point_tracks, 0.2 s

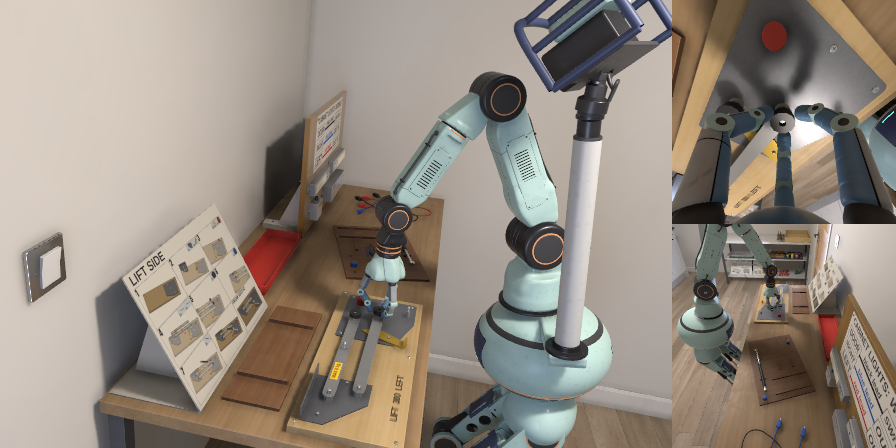R 110 208 1452, -9 92 38, 99 13 -6, 30, tips 0 -23 146, 20 11 147, -20 12 146. Base. Camera 784, 9 -92 -38
0: (385.3, 263.7, 1.406)
1: (369.2, 305.7, 1.453)
2: (389.2, 308.4, 1.450)
3: (0.000, -0.023, 0.146)
4: (0.020, 0.011, 0.147)
5: (-0.020, 0.012, 0.146)
base: (0.000, 0.000, 0.000)

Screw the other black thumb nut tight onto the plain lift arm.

0: (385.4, 263.7, 1.406)
1: (370.1, 306.0, 1.452)
2: (388.6, 308.1, 1.451)
3: (0.000, -0.024, 0.146)
4: (0.017, 0.010, 0.147)
5: (-0.017, 0.010, 0.146)
